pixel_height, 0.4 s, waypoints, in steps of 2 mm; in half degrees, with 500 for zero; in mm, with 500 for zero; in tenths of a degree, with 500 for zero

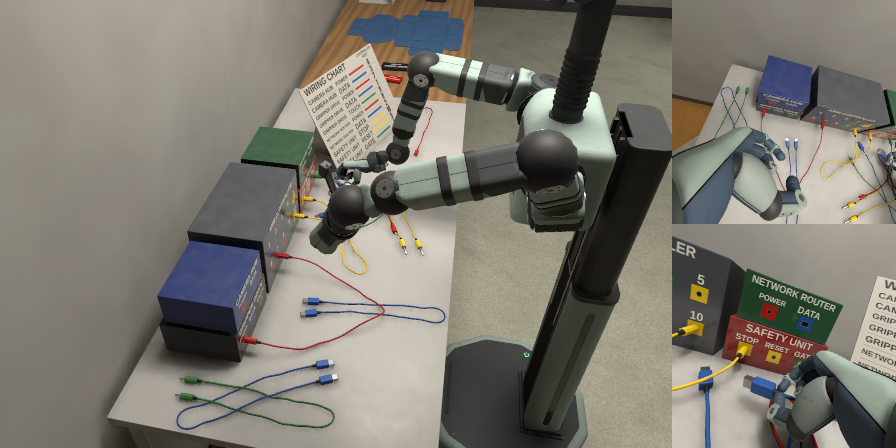R 3 1027 1380, -48 81 -35, -82 -26 52, 0, tips 14 30 91, 16 45 92, 6 37 53, -8 36 48. L -8 716 833, 29 52 80, 69 -69 20, 14, tips 14 -21 90, 14 -58 91, 5 -36 62, -8 -33 55. Base. Camera 1867, -1 65 76, 100 1 0

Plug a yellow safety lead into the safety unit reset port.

R340188421499499500501t501505498i501495497m500500501r500500500 L335227576500500500501t500500500i500500500m500500500r500500500 B500500500
